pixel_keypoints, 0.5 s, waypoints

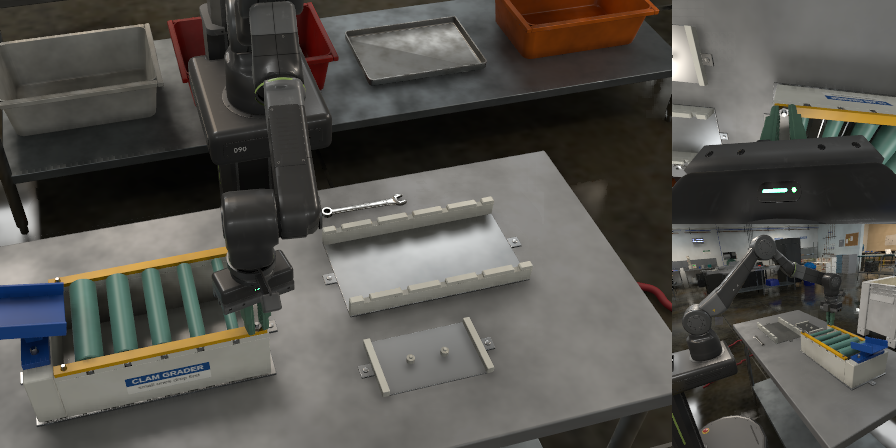R -122 152 1317, -1 71 70, -89 31 -33, 12. Base. Camera 1167, 2 -71 -70

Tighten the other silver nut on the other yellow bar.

R416567500435639502407652499 B500500500
